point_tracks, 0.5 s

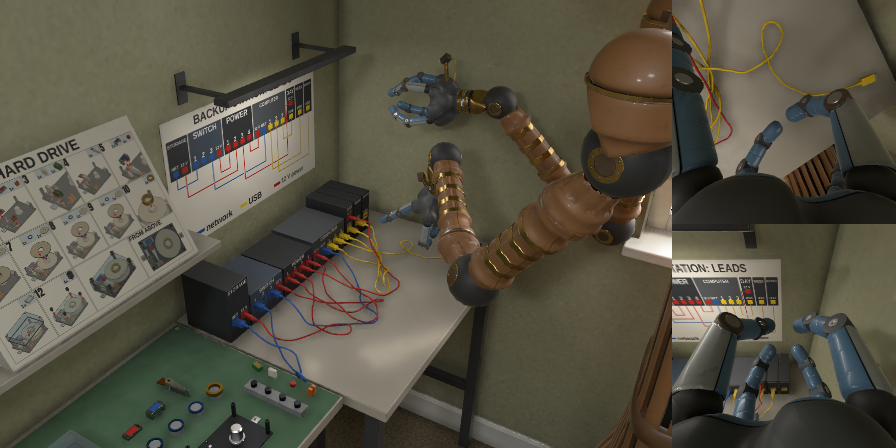R 170 -339 1776, -84 -13 53, 46 35 82, 42, tips 0 -31 179, 31 0 179, 0 31 179, -31 0 179. L 262 46 1819, -3 74 67, 47 -58 66, 14, tips 0 17 163, 144 0 160, 0 -17 163, -146 0 157. Base. Camera 1011, 0 -87 -49
0: (438.7, 99.5, 1.712)
1: (393.4, 92.1, 1.750)
2: (402.2, 103.6, 1.801)
3: (0.000, -0.031, 0.179)
4: (0.031, 0.000, 0.179)
5: (0.000, 0.031, 0.179)
6: (-0.031, 0.000, 0.179)
10: (435.2, 206.7, 1.739)
11: (431.8, 235.7, 1.831)
12: (427.2, 243.2, 1.808)
13: (0.000, 0.017, 0.163)
14: (0.144, 0.000, 0.160)
15: (0.000, -0.017, 0.163)
16: (-0.146, 0.000, 0.157)
base: (0.000, 0.000, 0.000)

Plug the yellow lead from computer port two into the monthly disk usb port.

0: (438.7, 99.5, 1.711)
1: (393.4, 92.1, 1.749)
2: (402.1, 103.6, 1.800)
10: (439.3, 207.9, 1.767)
11: (437.6, 237.1, 1.857)
12: (433.0, 244.3, 1.834)
14: (0.146, 0.000, 0.157)
